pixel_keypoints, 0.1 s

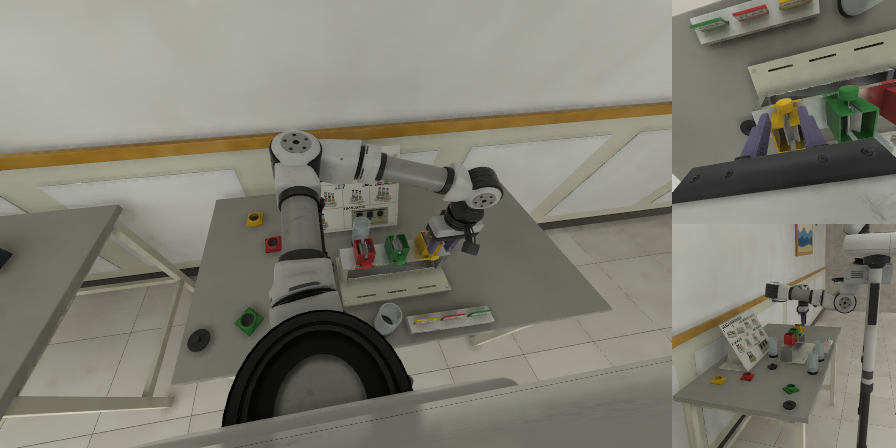R 286 66 620, 1 61 79, -99 12 -9, 38. Base. Head -8 52. Camera 709, 0 -61 -79

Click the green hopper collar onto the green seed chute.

R622474429620516443585523437 B500500500
